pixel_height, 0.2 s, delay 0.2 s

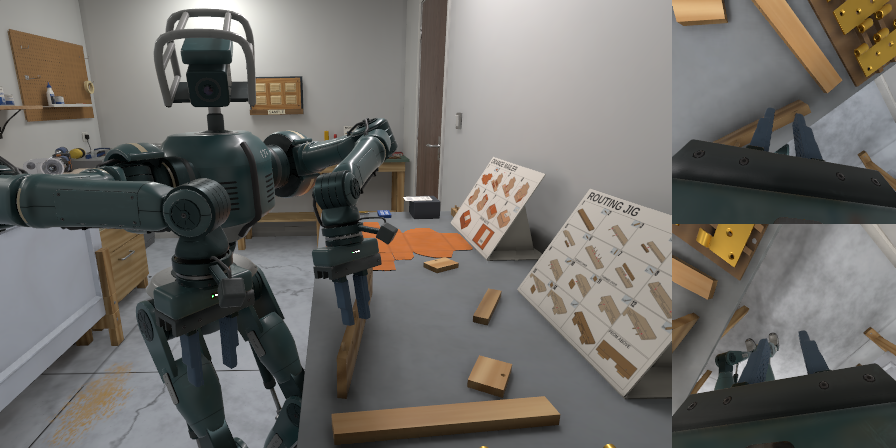R -163 322 484, -1 100 -1, -65 -1 -76, 40. L 28 340 653, 14 97 -21, -76 -3 -65, 26. Base. Camera 472, 0 27 96, 100 2 0

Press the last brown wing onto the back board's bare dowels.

R212365149 L393296134499452513528 B500500500
